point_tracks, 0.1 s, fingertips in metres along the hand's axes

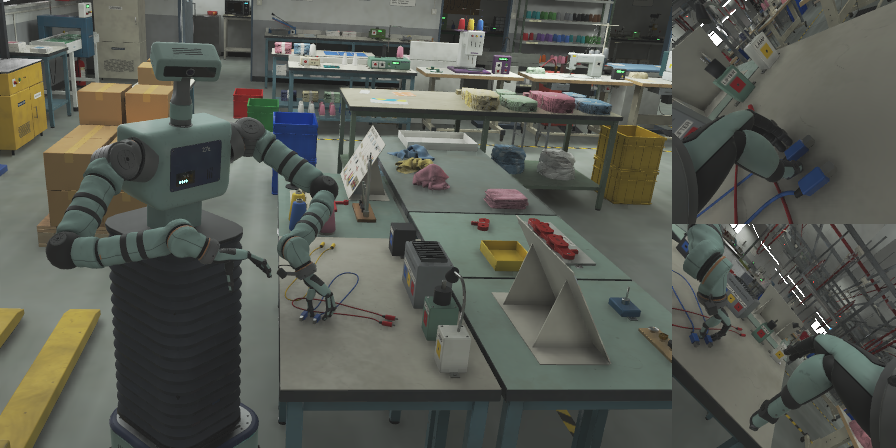R -214 140 1662, 37 86 36, 91 -41 3, 81, tips 13 -10 103, 18 89 104, 3 90 105. L -49 258 1900, -9 97 23, -94 -16 29, 24, tips 13 -21 105, 18 -58 106, 4 -58 105. Base. Camera 914, 5 -94 -34
0: (227.9, 238.7, 1.618)
1: (230.0, 287.9, 1.660)
2: (267.1, 271.3, 1.663)
3 thumb: (0.013, -0.010, 0.103)
4 index: (0.018, 0.089, 0.104)
5 middle: (0.003, 0.090, 0.105)
10: (321.2, 273.7, 1.872)
11: (310.4, 312.4, 1.906)
12: (325.0, 315.4, 1.894)
13 thumb: (0.013, -0.021, 0.105)
14 index: (0.018, -0.058, 0.106)
15 middle: (0.004, -0.058, 0.105)
base: (0.000, 0.000, 0.000)

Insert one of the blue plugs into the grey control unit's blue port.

0: (227.9, 238.4, 1.619)
1: (229.9, 287.6, 1.661)
2: (267.1, 271.1, 1.664)
10: (321.1, 275.4, 1.874)
11: (310.0, 313.9, 1.909)
12: (324.6, 317.1, 1.896)
15 middle: (0.004, -0.058, 0.106)
